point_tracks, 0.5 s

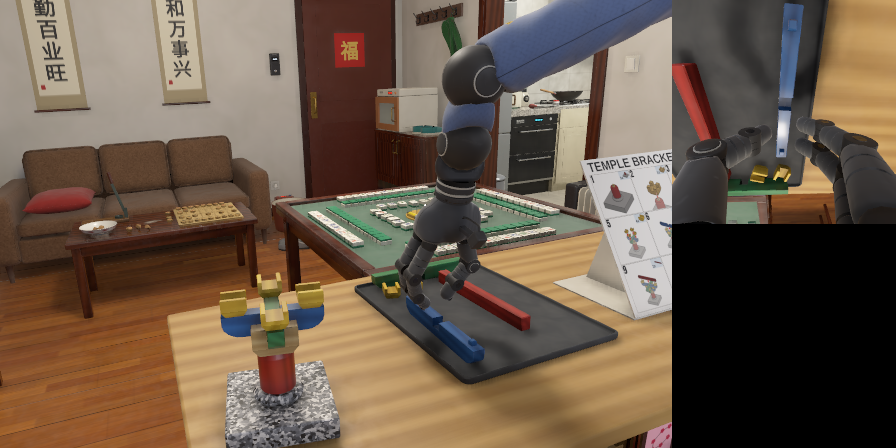R 168 115 864, -8 89 46, -94 9 -33, 31, tips 0 -27 177, 15 26 178, -15 26 178. Base. Camera 430, -4 -96 -27
0: (445.6, 228.5, 0.810)
1: (445.8, 288.1, 0.873)
2: (420.0, 291.9, 0.856)
3: (0.000, -0.027, 0.177)
4: (0.015, 0.026, 0.178)
5: (-0.015, 0.026, 0.178)
base: (0.000, 0.000, 0.000)

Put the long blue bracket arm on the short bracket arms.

0: (443.9, 247.7, 0.822)
1: (442.4, 305.3, 0.884)
2: (421.3, 308.7, 0.870)
3: (0.000, -0.022, 0.177)
4: (0.015, 0.021, 0.178)
5: (-0.015, 0.021, 0.178)
